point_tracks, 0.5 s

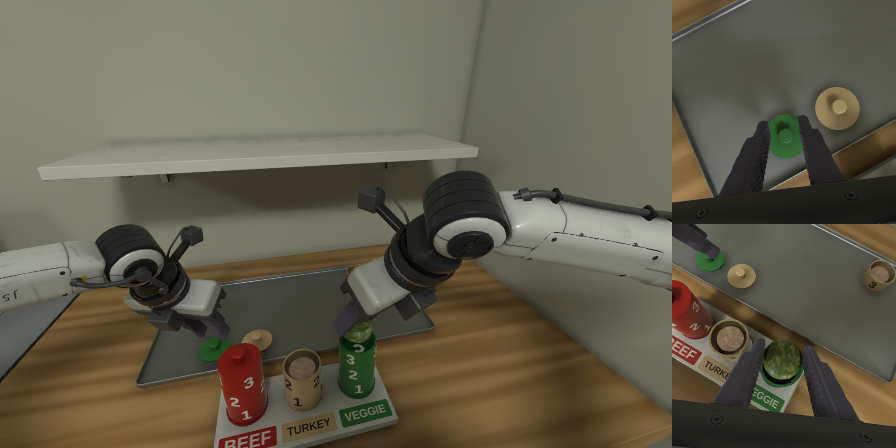R 31 146 443, -31 59 74, 81 -24 53, 46. L -237 204 550, 6 64 77, 99 5 -12, 35. Base. Camera 466, 0 -91 -41
0: (390.0, 283.5, 0.354)
1: (337.7, 326.6, 0.426)
2: (371.0, 308.9, 0.461)
10: (182.3, 302.7, 0.458)
11: (225.0, 330.7, 0.547)
12: (198.2, 328.1, 0.553)
base: (0.000, 0.000, 0.000)

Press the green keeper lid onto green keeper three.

0: (391.1, 297.4, 0.359)
1: (339.9, 337.4, 0.431)
2: (371.5, 319.9, 0.465)
10: (185.5, 314.9, 0.468)
11: (226.9, 340.5, 0.556)
12: (200.5, 337.8, 0.563)
